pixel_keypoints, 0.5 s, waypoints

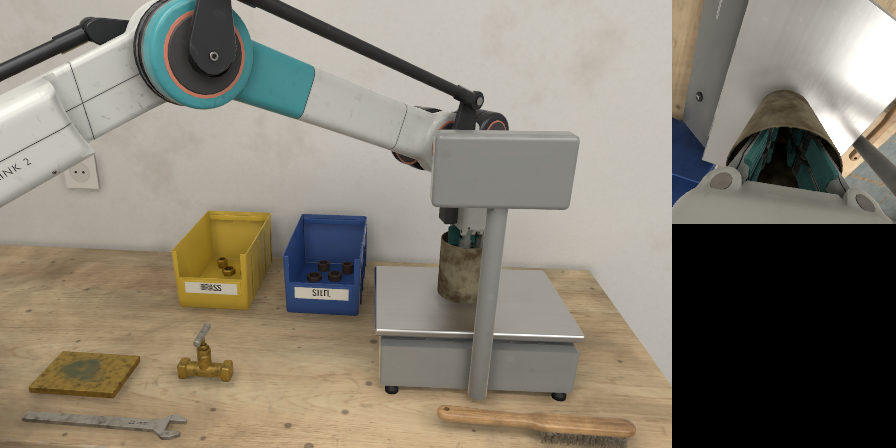R 220 91 973, 0 93 37, 17 36 -92, 15. Camera 573, 0 -93 -36

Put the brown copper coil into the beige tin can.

R632481500621570503629586498
